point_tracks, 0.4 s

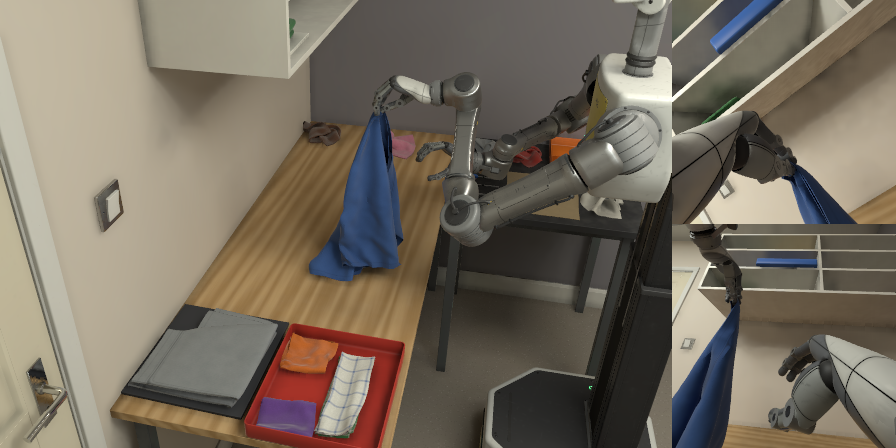R 276 -171 2072, -86 51 -8, -50 -86 -14, 49, tips 13 18 134, 25 83 135, 6 83 135, -12 83 131. L 117 -306 1806, -67 53 52, 70 68 20, 0, tips 18 -46 135, 27 -56 136, 8 -54 135, -11 -51 132. Base. Camera 1195, 0 -85 -53
0: (458.8, 147.0, 2.081)
1: (431.1, 176.6, 2.077)
2: (420.2, 157.0, 2.067)
3: (0.013, 0.018, 0.134)
4: (0.025, 0.083, 0.135)
5: (0.006, 0.083, 0.135)
6: (-0.012, 0.083, 0.131)
10: (412.1, 78.6, 1.743)
11: (381.9, 110.4, 1.808)
12: (376.7, 105.0, 1.804)
13: (0.018, -0.046, 0.135)
14: (0.027, -0.056, 0.136)
15: (0.008, -0.054, 0.135)
16: (-0.011, -0.051, 0.132)
base: (0.000, 0.000, 0.000)

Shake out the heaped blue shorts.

0: (458.8, 152.2, 2.059)
1: (429.1, 180.4, 2.052)
2: (418.6, 160.1, 2.053)
10: (404.9, 70.6, 1.738)
11: (374.4, 102.4, 1.803)
12: (369.3, 96.9, 1.798)
13: (0.024, -0.092, 0.108)
14: (0.018, -0.029, 0.122)
15: (0.006, -0.041, 0.128)
16: (-0.011, -0.051, 0.131)
